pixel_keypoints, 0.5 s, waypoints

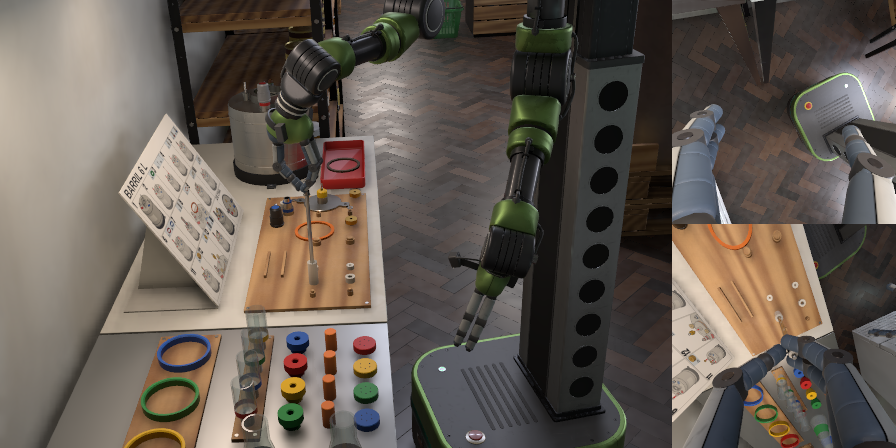R -67 -79 1509, 17 89 42, 92 0 -39, 0, tips 0 -6 145, 12 5 146, -12 9 146. L 259 170 1471, -20 74 65, 35 -56 75, 126, tips 0 75 145, 12 -74 147, -12 -74 147. Base. Camera 868, -6 -88 -47

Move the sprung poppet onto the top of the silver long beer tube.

R452352500453439504476438496t500484500i500520500m500514500 L657567500 B500500500
